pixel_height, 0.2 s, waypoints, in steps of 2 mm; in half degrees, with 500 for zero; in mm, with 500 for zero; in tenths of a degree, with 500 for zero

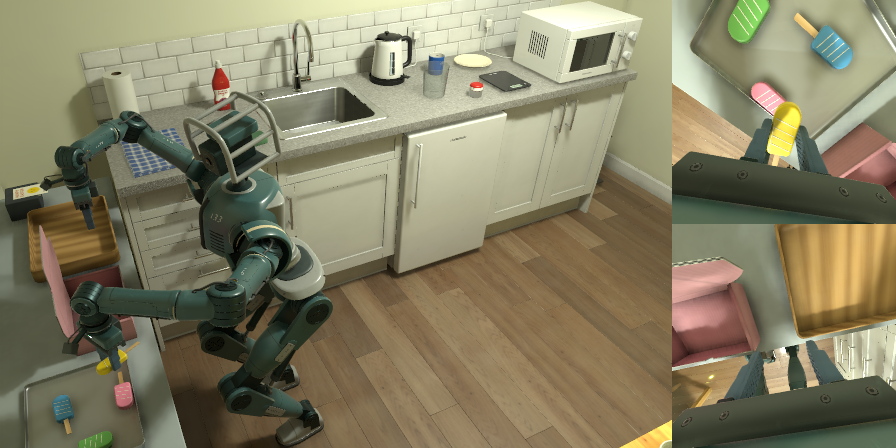R -739 974 1370, 0 100 0, -43 0 90, 59. L -551 1068 911, -1 100 1, -81 -2 58, 33. Base. Camera 2000, 0 59 81, 100 0 0

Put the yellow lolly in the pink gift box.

R088218513 L114356467500525500498 B500500500
